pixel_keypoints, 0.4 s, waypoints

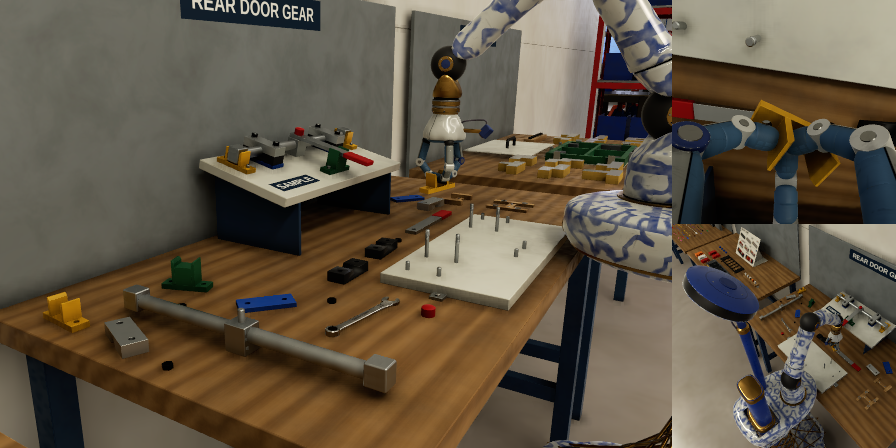R 234 -95 1290, -1 96 26, -80 15 -58, 2, tips 0 -13 132, 6 5 131, -5 5 132. Base. Camera 376, 0 -96 -26

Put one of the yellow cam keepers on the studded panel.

R607353499606434497601435500t500513491i485491486m515490485 B530444497
